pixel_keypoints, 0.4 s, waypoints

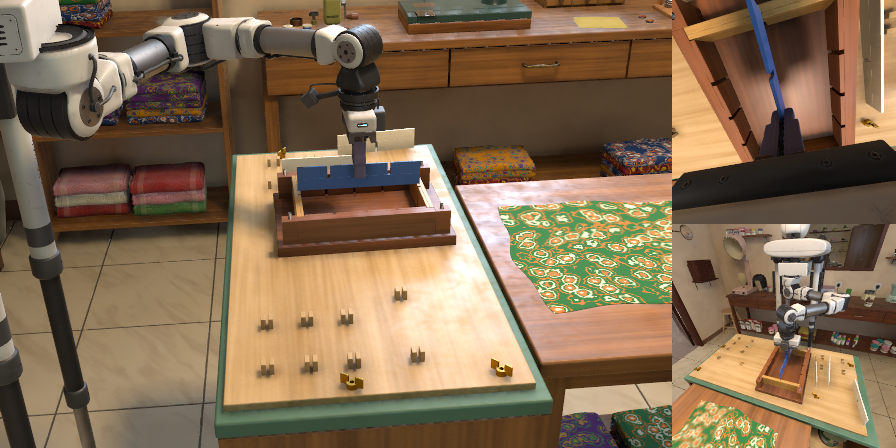R 41 -96 1527, 2 89 46, -10 -46 88, 3. Base. Camera 743, -2 -88 -46

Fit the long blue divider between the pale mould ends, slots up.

R521327502523425503521419500 B500500500
